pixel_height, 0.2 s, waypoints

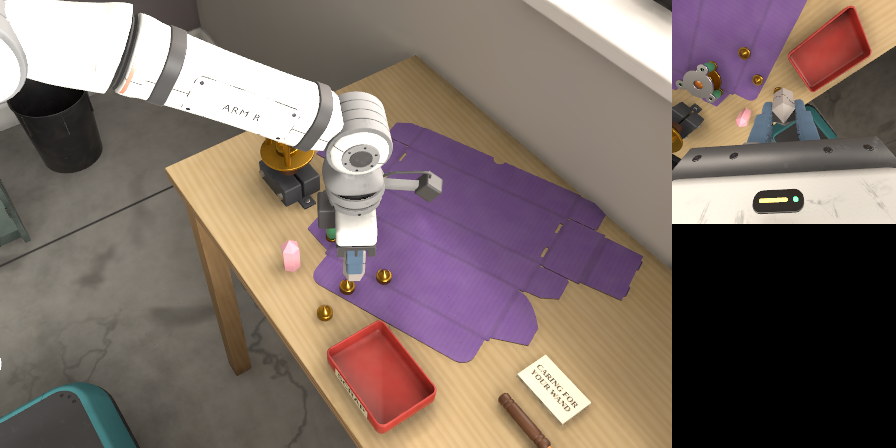R 18 746 542, 0 100 1, 2 1 -100, 25. Camera 926, -1 78 62, 100 1 0

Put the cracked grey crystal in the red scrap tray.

R366297148499511499493
